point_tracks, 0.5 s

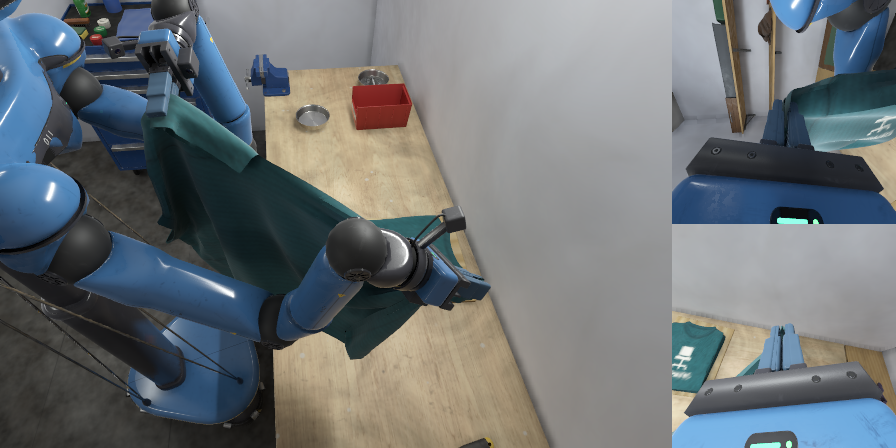R 210 94 567, 83 29 48, 30 48 -82, 6. L -265 -168 569, 7 91 -40, 7 40 91, 8. Base. Camera 1991, 3 -58 -81
0: (416.5, 267.3, 0.510)
1: (469.4, 280.4, 0.578)
2: (480.1, 291.3, 0.556)
10: (167.9, 53.8, 0.617)
11: (163.7, 118.1, 0.582)
12: (154.4, 105.5, 0.556)
base: (0.000, 0.000, 0.000)

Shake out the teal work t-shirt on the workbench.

0: (416.9, 267.4, 0.510)
1: (469.7, 280.6, 0.578)
2: (480.2, 291.3, 0.557)
10: (167.3, 53.5, 0.617)
11: (162.9, 117.4, 0.581)
12: (154.1, 105.5, 0.556)
